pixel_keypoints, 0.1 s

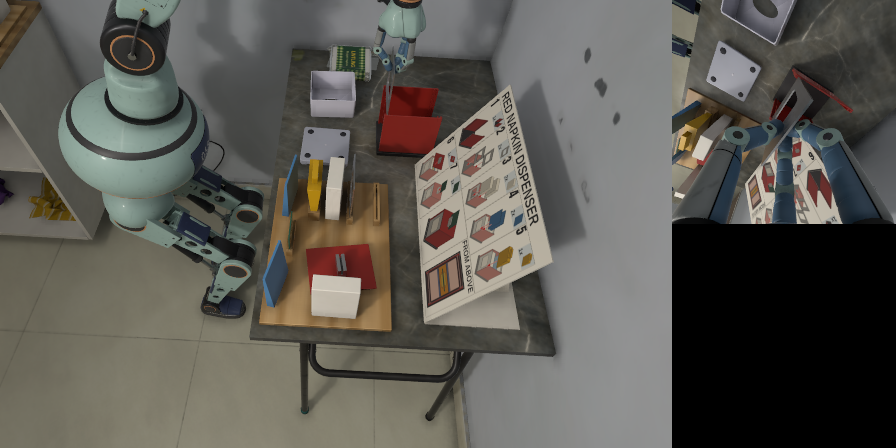R 128 -349 1068, -7 58 81, 100 6 4, 0, tips 0 -9 147, 6 5 146, -6 5 146. Base. Camera 901, 4 -57 -82

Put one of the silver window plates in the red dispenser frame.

R566189503553264503559265502t500512494i487491491m510493494 B500500500
